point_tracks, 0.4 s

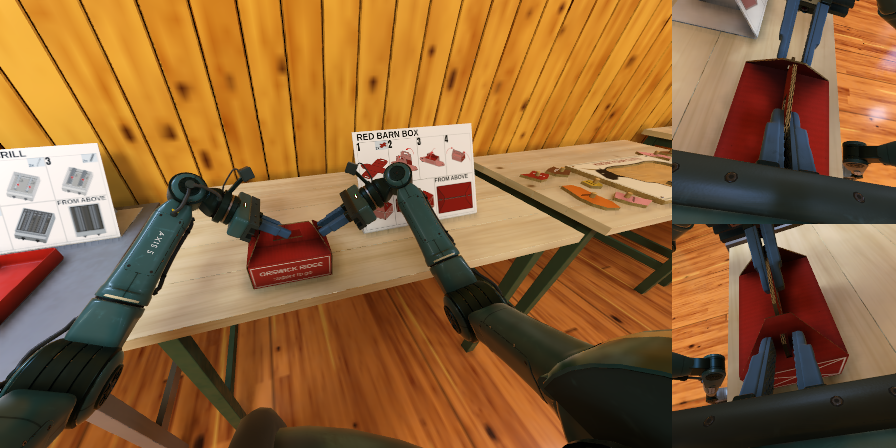R -30 8 563, -83 53 17, -20 -57 79, 19. L -121 18 544, 78 37 51, 24 57 -78, 3. Base. Camera 1263, 0 -81 -59
0: (364.6, 199.4, 0.543)
1: (324.2, 231.0, 0.548)
2: (321.6, 221.7, 0.579)
10: (232.9, 210.2, 0.483)
11: (284.1, 233.5, 0.535)
12: (283.4, 227.5, 0.553)
base: (0.000, 0.000, 0.000)

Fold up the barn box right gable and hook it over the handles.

0: (360.6, 201.9, 0.544)
1: (320.2, 233.4, 0.549)
2: (317.9, 223.9, 0.580)
10: (233.8, 210.8, 0.484)
11: (284.7, 233.6, 0.537)
12: (284.2, 228.4, 0.553)
